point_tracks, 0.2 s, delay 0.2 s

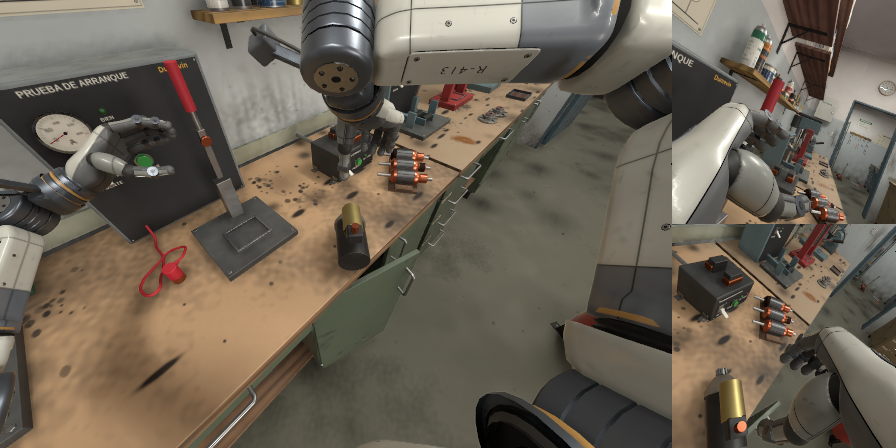R 36 -114 398, -3 57 82, 51 -70 50, 68, tips 15 5 124, 21 88 126, 4 88 125, -12 89 122, -27 88 110. L -308 -136 411, 95 -9 31, 14 98 -15, 67, tips 15 -6 124, 21 -88 126, 4 -88 125, -12 -89 121, -27 -88 109. Camera 1372, 0 -68 -74
0: (365.5, 84.1, 0.299)
1: (343.3, 172.5, 0.376)
2: (367.0, 144.3, 0.420)
3: (0.015, 0.005, 0.124)
4: (0.021, 0.088, 0.126)
5: (0.004, 0.088, 0.125)
6: (-0.012, 0.089, 0.122)
7: (-0.027, 0.088, 0.110)
10: (77.6, 146.5, 0.374)
11: (164.5, 170.1, 0.404)
12: (163.1, 125.1, 0.418)
13: (0.015, -0.006, 0.124)
14: (0.021, -0.088, 0.126)
15: (0.004, -0.088, 0.125)
16: (-0.012, -0.089, 0.121)
17: (-0.027, -0.088, 0.109)

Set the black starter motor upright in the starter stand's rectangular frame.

0: (361.1, 117.7, 0.319)
1: (336.2, 189.4, 0.406)
2: (370.6, 165.8, 0.437)
3: (0.015, 0.005, 0.125)
4: (0.021, 0.089, 0.126)
7: (-0.027, 0.091, 0.108)
10: (117.8, 149.5, 0.379)
11: (198.0, 186.9, 0.422)
12: (203.0, 140.0, 0.423)
13: (0.015, -0.005, 0.124)
